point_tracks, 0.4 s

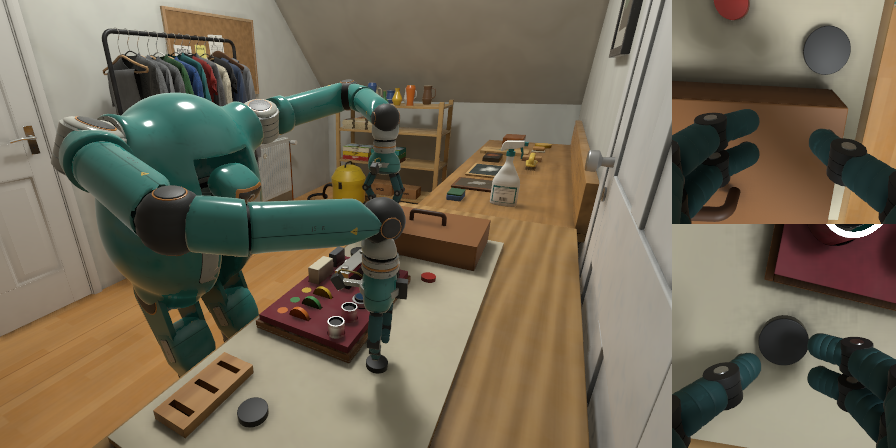R 74 211 663, 1 93 38, 24 -37 90, 29, tips 0 -23 145, 12 23 146, -12 22 146. L 133 -60 1061, 2 93 38, -87 -17 46, 30, tips 0 24 145, 12 -23 147, -12 -23 147. Base. Camera 508, -2 -93 -37
0: (378.5, 283.5, 0.617)
1: (374.5, 351.2, 0.641)
2: (378.3, 333.2, 0.684)
3: (0.000, -0.023, 0.145)
4: (0.012, 0.023, 0.146)
5: (-0.012, 0.022, 0.146)
10: (383.1, 160.1, 1.016)
11: (373.6, 200.6, 1.072)
12: (390.1, 203.2, 1.049)
13: (0.000, 0.024, 0.145)
14: (0.012, -0.023, 0.147)
15: (-0.012, -0.023, 0.147)
base: (0.000, 0.000, 0.000)

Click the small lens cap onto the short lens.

0: (378.5, 286.2, 0.619)
1: (374.6, 353.7, 0.642)
2: (378.5, 335.6, 0.686)
5: (-0.012, 0.023, 0.146)
10: (383.0, 160.0, 1.016)
11: (373.4, 200.5, 1.072)
12: (389.9, 203.1, 1.049)
